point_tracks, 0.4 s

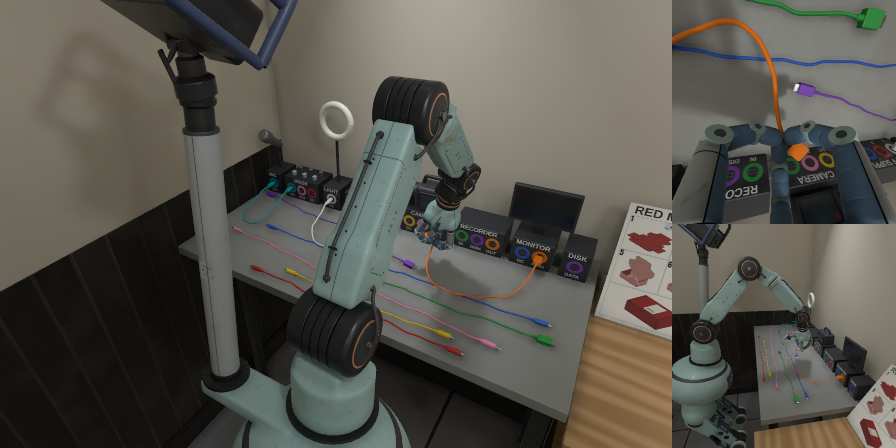R 265 51 1186, -9 69 72, -52 -65 56, 2, tips 0 -11 131, 8 4 135, -7 -2 132. Base. Camera 786, -4 -84 -54
0: (443.1, 210.6, 1.100)
1: (434.0, 244.2, 1.180)
2: (428.9, 238.9, 1.192)
3: (0.000, -0.011, 0.131)
4: (0.008, 0.004, 0.135)
5: (-0.007, -0.002, 0.132)
base: (0.000, 0.000, 0.000)

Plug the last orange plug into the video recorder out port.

0: (465.0, 217.5, 1.075)
1: (451.2, 249.1, 1.161)
2: (448.2, 243.3, 1.173)
3: (0.000, -0.006, 0.128)
4: (-0.007, -0.004, 0.123)
5: (0.006, -0.004, 0.124)
